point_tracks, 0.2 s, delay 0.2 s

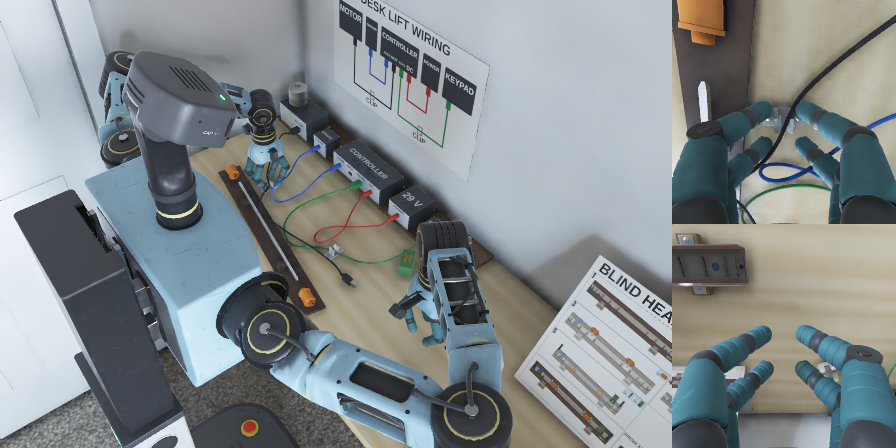R 161 181 1140, 0 69 72, -60 -57 55, 20, tips 19 -18 131, 19 18 131, -19 18 131, -19 -18 131. L -171 -113 1652, 0 69 72, 80 -44 41, 19, tips 19 18 132, 19 -18 131, -19 -19 131, -19 18 132. Base. Camera 1142, 0 -69 -72
0: (434.1, 283.9, 1.053)
1: (434.6, 334.2, 1.129)
2: (419.2, 319.3, 1.151)
3: (0.019, -0.018, 0.131)
4: (0.019, 0.018, 0.131)
5: (-0.019, 0.018, 0.131)
6: (-0.019, -0.018, 0.131)
10: (263.5, 141.6, 1.565)
11: (273.9, 175.4, 1.660)
12: (260.9, 181.7, 1.644)
13: (0.019, 0.018, 0.132)
14: (0.019, -0.018, 0.131)
15: (-0.019, -0.019, 0.131)
16: (-0.019, 0.018, 0.132)
base: (0.000, 0.000, 0.000)

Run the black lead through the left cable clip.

0: (434.0, 283.9, 1.053)
1: (434.6, 334.3, 1.129)
2: (419.1, 319.2, 1.151)
4: (0.019, 0.018, 0.132)
5: (-0.019, 0.017, 0.132)
6: (-0.019, -0.017, 0.131)
10: (263.5, 141.7, 1.565)
11: (270.7, 177.1, 1.656)
12: (264.1, 180.3, 1.647)
13: (0.019, 0.006, 0.128)
14: (0.019, -0.003, 0.126)
15: (-0.019, -0.003, 0.126)
16: (-0.019, 0.003, 0.126)
